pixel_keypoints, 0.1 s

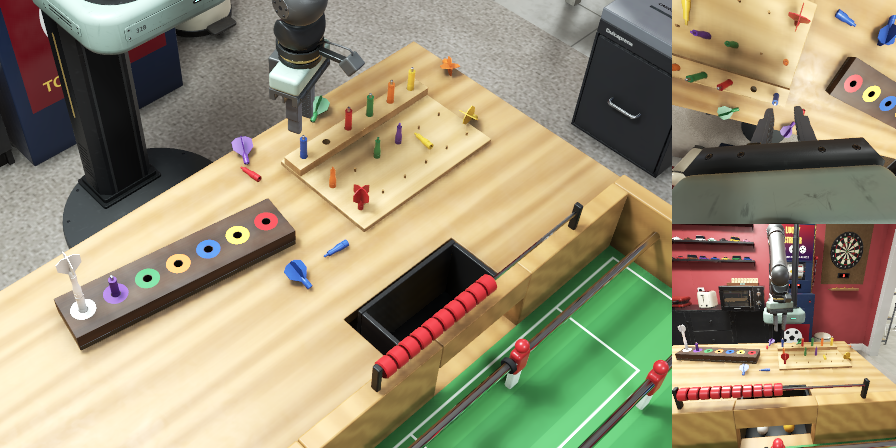R -55 -164 1463, -2 65 76, -42 68 -60, 28. Base. Camera 1130, 1 -65 -76

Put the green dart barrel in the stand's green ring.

R493223523501301521484326523 B500500500
